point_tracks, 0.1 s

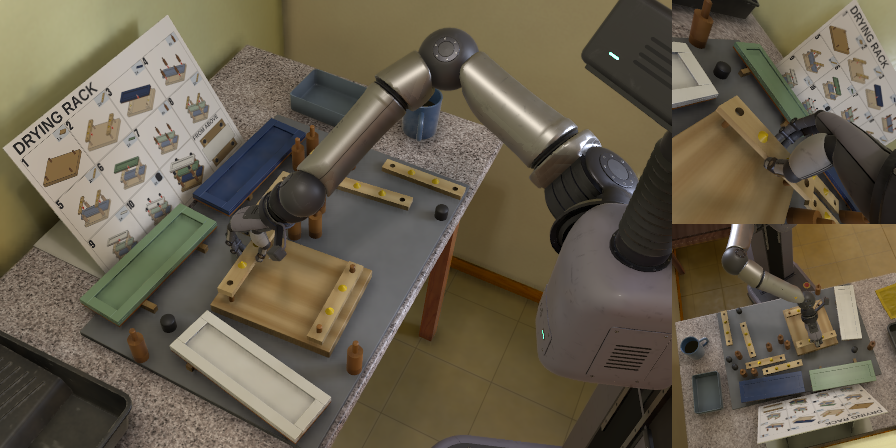R -148 50 1247, -3 67 74, -91 -32 26, 22, tips 13 21 104, 20 56 105, 5 56 105, -8 35 47. Base. Camera 1055, 1 -66 -75
0: (243.6, 203.5, 1.158)
1: (259.1, 256.1, 1.242)
2: (237.7, 247.9, 1.253)
3: (0.013, 0.021, 0.104)
4: (0.020, 0.056, 0.105)
5: (0.005, 0.056, 0.105)
6: (-0.008, 0.035, 0.047)
base: (0.000, 0.000, 0.000)

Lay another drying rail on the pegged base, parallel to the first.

0: (243.9, 204.4, 1.160)
1: (255.7, 255.4, 1.245)
2: (241.8, 250.2, 1.252)
3: (0.015, 0.044, 0.096)
4: (0.018, 0.044, 0.101)
5: (0.005, 0.046, 0.101)
6: (-0.008, 0.036, 0.046)
